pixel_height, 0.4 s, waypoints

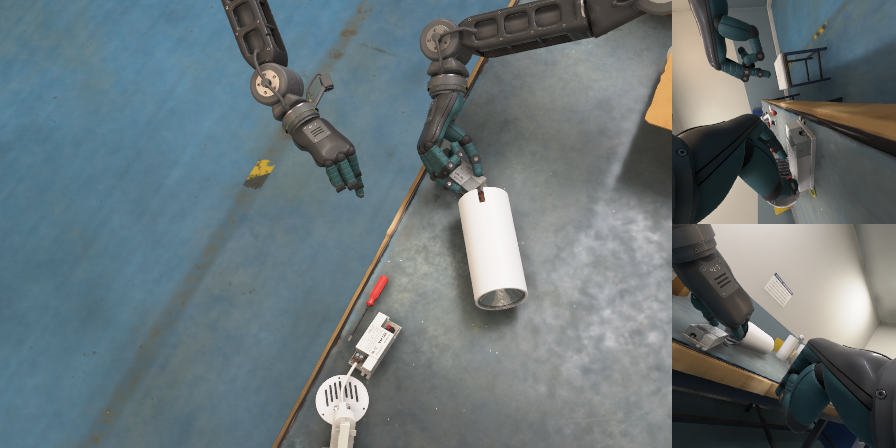R -66 1330 810, 36 76 -54, 43 -65 -63, 0, tips 21 44 80, 18 47 124, 6 43 75, -10 40 66. L 113 1318 820, 56 46 -70, 79 -2 62, 18, tips 15 -24 124, 15 -70 125, 7 -43 73, -10 -40 65. Base. Camera 1352, -7 87 49, 100 8 0

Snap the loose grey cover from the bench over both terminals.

R363186039503506500500t500500500i500501500m500500500r500500500 L462174034499500499515t500512500i500488500m500500500r500500500 B500500500
